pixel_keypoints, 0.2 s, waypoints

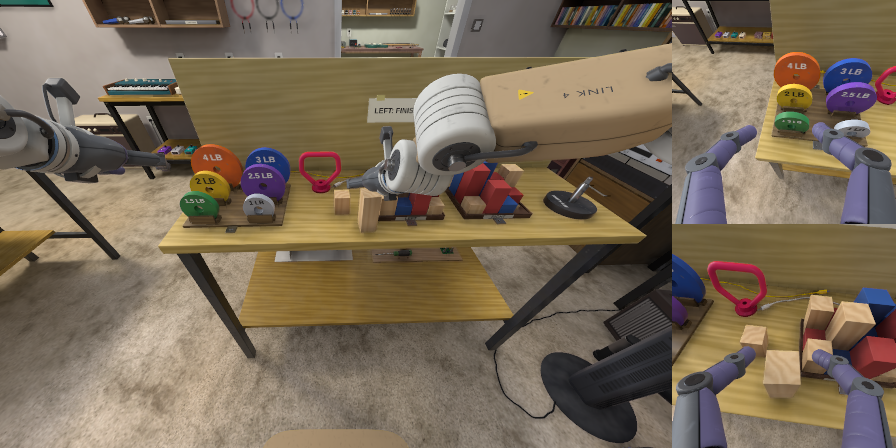R 84 -93 539, -10 -9 99, 99 -8 9, 61, tips 0 -39 146, 0 38 147. L -352 -101 418, -14 -8 99, 98 -12 13, 60, tips 0 39 146, 0 -37 147. Base. Head 0 41. Camera 422, 0 -75 -66

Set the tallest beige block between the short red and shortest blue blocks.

R548455545518460536548457534t500500500i500500500 L240393500329412501278418499t500500500i500500500 B500500500
